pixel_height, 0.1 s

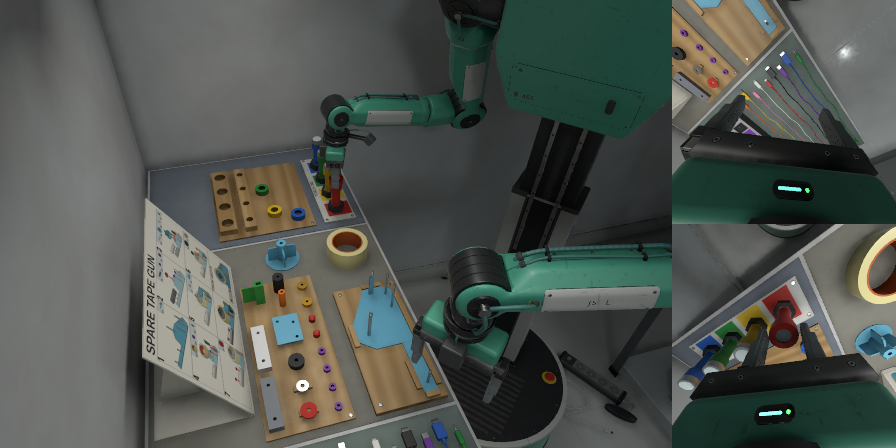R 7 816 1131, 0 100 1, -10 1 -100, 47. L 186 676 423, 0 100 0, 82 0 -57, 110. Base. Camera 929, 1 66 75, 100 -1 0

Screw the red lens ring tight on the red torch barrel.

R335177113500500500505 L451372253500500500500 B500500500
